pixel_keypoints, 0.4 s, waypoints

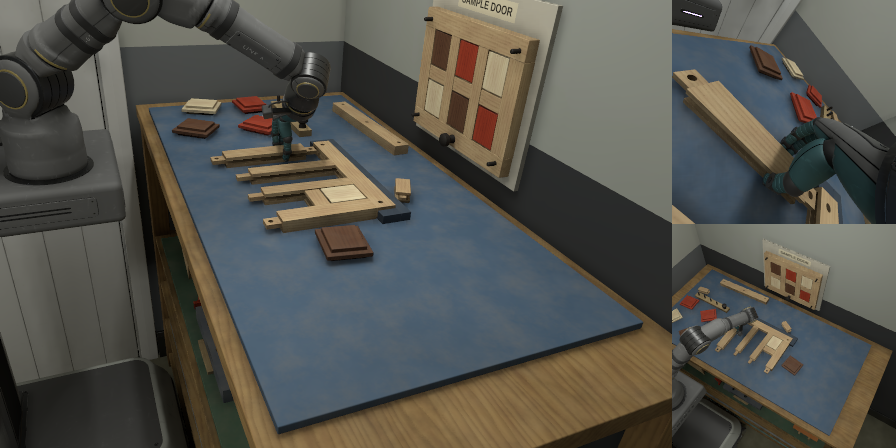R -110 -150 1170, -7 86 51, -38 -49 78, 29, tips 13 18 104, 18 59 105, 3 59 105. Base. Camera 482, 6 -87 -49

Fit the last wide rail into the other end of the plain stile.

R454305504455394509450385499t501517496i499489497m500493498 B500500500
